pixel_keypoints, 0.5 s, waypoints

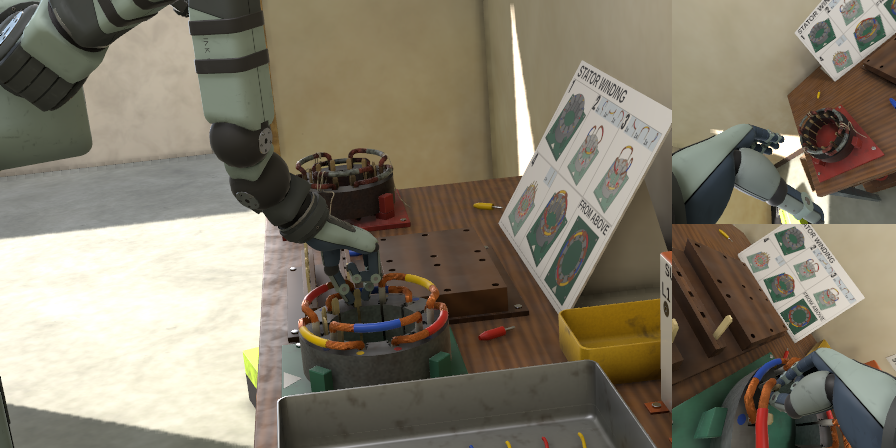R 25 87 1296, 14 93 34, 95 -22 22, 1, tips 12 30 104, 13 51 106, 6 36 61, -8 34 54. L -178 -274 1795, 11 94 31, -92 21 -32, 81, tips 13 10 103, 18 -89 104, 3 -89 105, -11 -90 102. Base. Camera 574, -10 -95 -31

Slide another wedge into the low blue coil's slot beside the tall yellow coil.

R501407494504548493524540496t500495500i499504500m500500501r500500501 L386157500 B500500500
